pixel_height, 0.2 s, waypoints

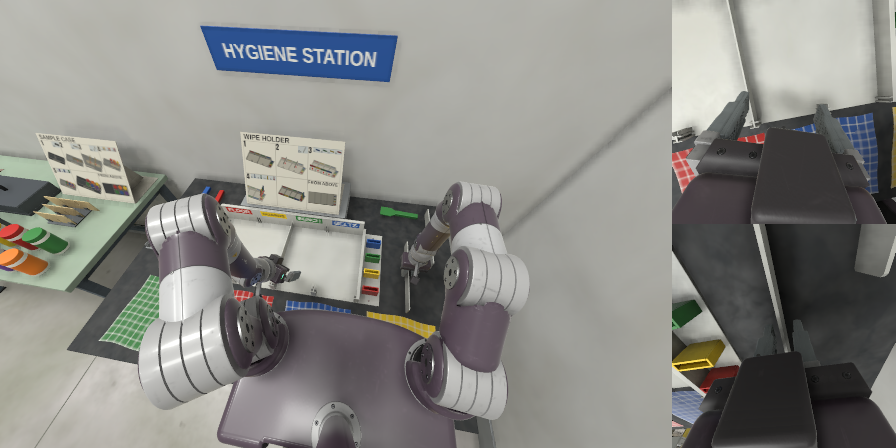R 286 838 356, 0 100 -1, 99 0 -15, 27. L -180 736 330, 23 87 43, 88 0 -48, 94. Base. Camera 872, 0 82 58, 100 0 0

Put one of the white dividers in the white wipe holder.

R407273029501500500500 L285275120494505501500 B500500500
